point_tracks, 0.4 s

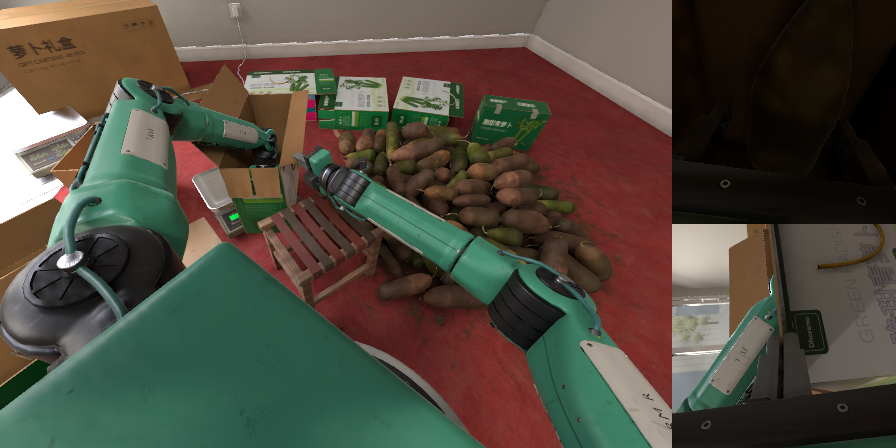R -95 -172 705, -65 -48 58, 22 62 76, 2. L -227 -84 939, 1 86 52, 100 -2 0, 87. Camera 838, 0 -64 -77
0: (327.8, 174.8, 0.635)
1: (297.3, 154.2, 0.697)
2: (300.0, 160.9, 0.713)
10: (265.1, 165.9, 0.877)
11: (285.5, 198.7, 0.939)
12: (254.9, 199.2, 0.939)

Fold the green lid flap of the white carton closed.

0: (327.8, 174.6, 0.635)
1: (297.3, 154.1, 0.697)
2: (299.8, 160.2, 0.712)
10: (259.6, 143.8, 0.813)
11: (281.8, 180.6, 0.875)
12: (249.0, 181.0, 0.875)
